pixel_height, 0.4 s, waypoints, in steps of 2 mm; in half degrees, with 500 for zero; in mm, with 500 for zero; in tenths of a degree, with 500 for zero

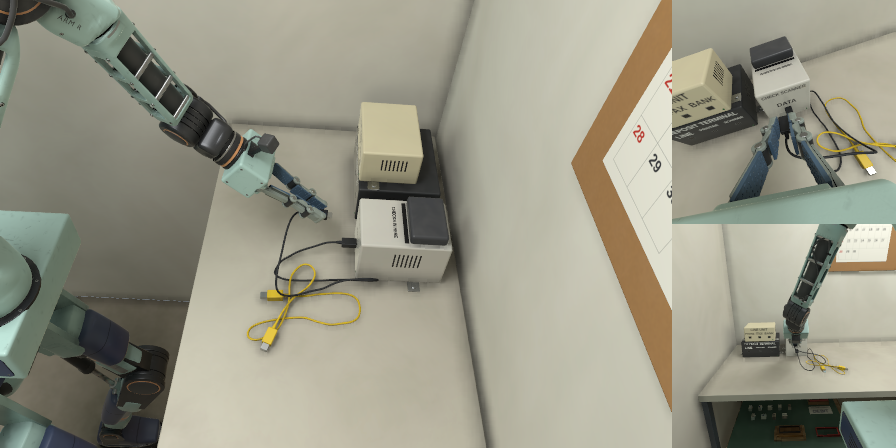R 13 739 671, 77 63 -6, -8 0 -100, 17. Base. Camera 1720, 6 76 65, 100 -7 0

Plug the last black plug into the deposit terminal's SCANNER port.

R314191465500499500483 B500500500
